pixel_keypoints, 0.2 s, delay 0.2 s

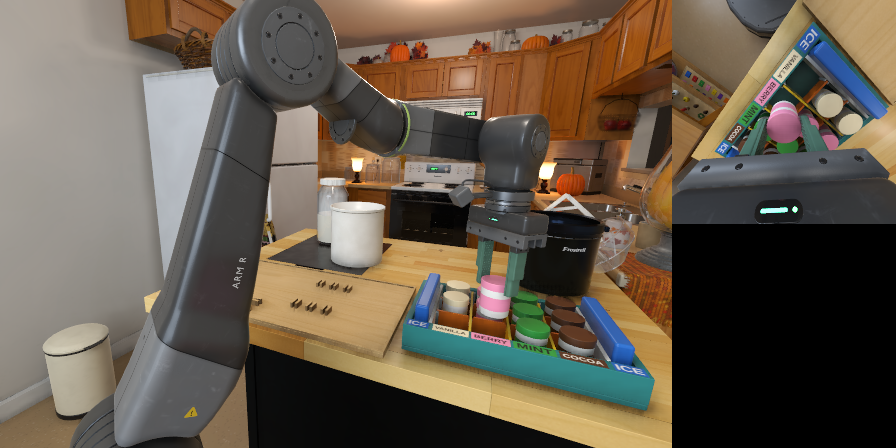R 264 95 534, -2 98 22, -36 -21 91, 46. Base. Camera 337, 2 -98 -22

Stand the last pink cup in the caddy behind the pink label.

R664525521670641526641615515 B500500500
